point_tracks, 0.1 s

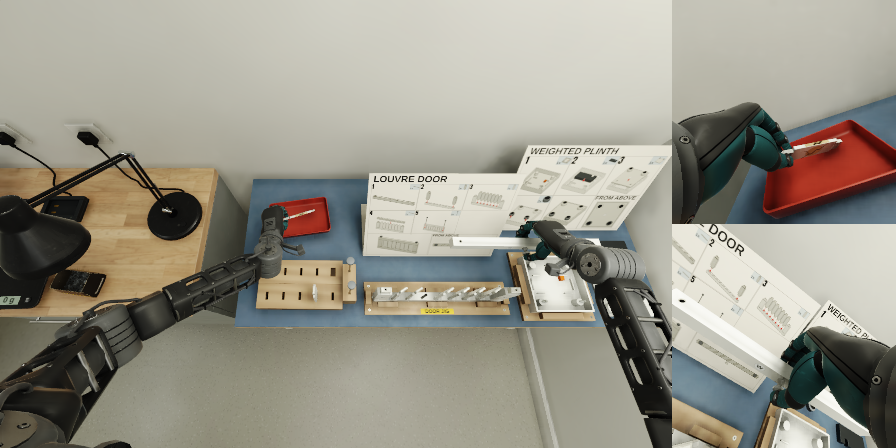R 498 58 768, 0 38 92, 0 -92 38, 38, tips 15 19 124, 23 73 125, 7 73 125, -10 43 56. L -164 -17 940, 10 -2 99, 24 97 -1, 3, tips 14 -37 125, 20 -55 125, 4 -56 125, -10 -40 67. Base. Head 16 67. Camera 1732, 0 -39 -92
0: (556.0, 228.3, 0.658)
1: (527.1, 255.8, 0.757)
2: (521.6, 234.6, 0.780)
3: (0.015, 0.019, 0.124)
4: (0.023, 0.073, 0.125)
5: (0.007, 0.073, 0.125)
6: (-0.010, 0.043, 0.056)
10: (272.1, 217.7, 0.821)
11: (284.8, 221.0, 0.940)
12: (283.1, 214.1, 0.940)
13: (0.014, -0.037, 0.125)
14: (0.020, -0.055, 0.125)
15: (0.004, -0.056, 0.125)
16: (-0.010, -0.040, 0.067)
base: (0.000, 0.000, 0.000)
head: (0.272, 1.170)

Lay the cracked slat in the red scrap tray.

0: (556.3, 228.2, 0.657)
1: (526.6, 253.0, 0.760)
2: (522.5, 237.2, 0.776)
3: (0.016, 0.032, 0.122)
4: (0.023, 0.066, 0.124)
5: (0.007, 0.066, 0.123)
10: (271.7, 220.4, 0.841)
11: (283.5, 221.7, 0.961)
12: (282.1, 215.8, 0.960)
13: (0.014, -0.042, 0.124)
14: (0.020, -0.052, 0.124)
15: (0.004, -0.054, 0.124)
